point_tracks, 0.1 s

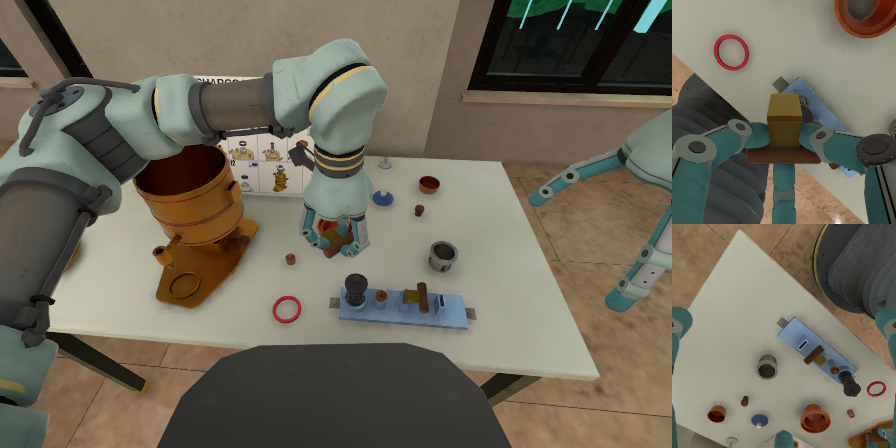R 305 16 335, 0 67 74, -100 7 -6, 142, tips 0 -82 147, 71 41 147, -71 41 147. L 3 27 479, -1 67 74, 32 -70 64, 23, tips 0 20 146, 17 -9 146, -17 -10 146. Base. Camera 571, -1 -67 -74
0: (707.0, 143.7, 0.246)
1: (675.8, 232.0, 0.340)
2: (538.9, 242.4, 0.330)
3: (0.000, -0.082, 0.147)
4: (0.071, 0.041, 0.147)
5: (-0.071, 0.041, 0.147)
10: (337.8, 181.5, 0.390)
11: (340.9, 230.0, 0.493)
12: (332.4, 250.1, 0.465)
13: (0.000, 0.020, 0.146)
14: (0.017, -0.009, 0.146)
15: (-0.017, -0.010, 0.146)
base: (0.000, 0.000, 0.000)

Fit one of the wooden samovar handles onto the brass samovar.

0: (695.3, 140.0, 0.245)
1: (668.9, 229.0, 0.338)
2: (530.8, 240.5, 0.330)
10: (330.4, 181.0, 0.392)
11: (334.2, 232.9, 0.490)
12: (328.5, 245.9, 0.472)
13: (0.000, 0.005, 0.139)
14: (0.001, 0.002, 0.136)
15: (-0.002, 0.001, 0.138)
base: (0.005, 0.040, -0.020)
